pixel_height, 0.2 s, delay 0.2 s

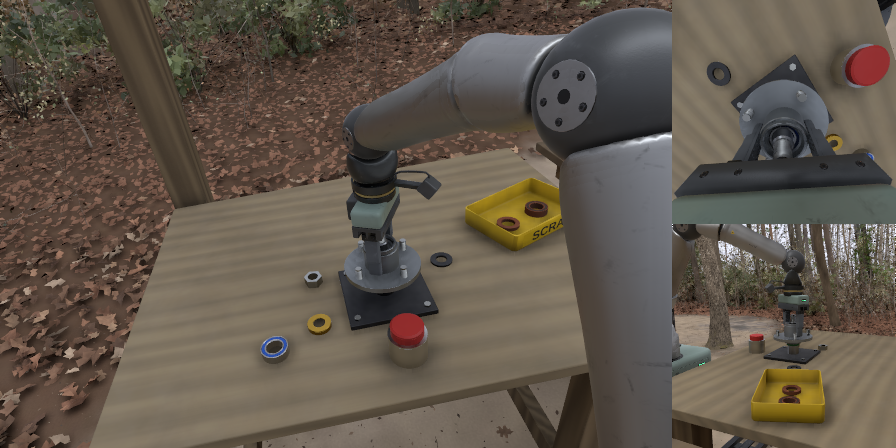R 18 452 583, 0 100 0, -36 0 -93, 57. Base. Camera 539, -7 54 84, 99 13 0

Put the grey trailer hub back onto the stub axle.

R381260076500472500470 B500500500
